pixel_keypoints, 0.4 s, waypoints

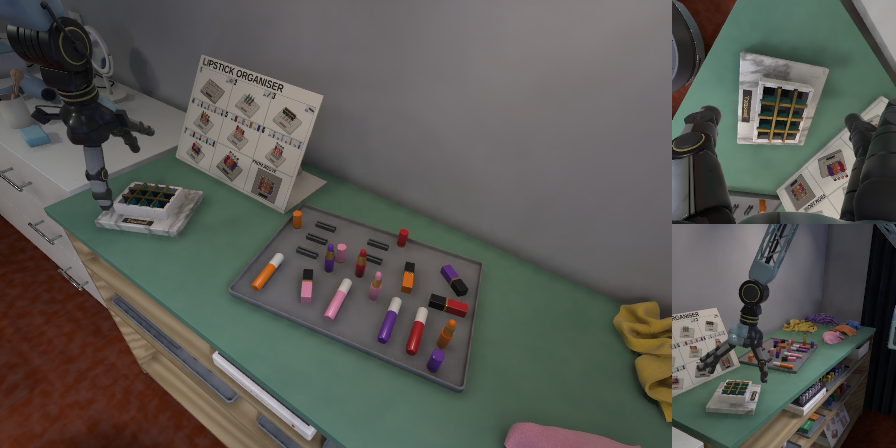R -476 -119 790, -7 63 77, -3 -78 63, 152, tips 0 -90 176, 30 120 161, 0 88 178, -30 125 156. Camera 581, 8 -76 -65

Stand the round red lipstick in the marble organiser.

R281345471291453482314385466t500514500i500504496m500484500r500500500
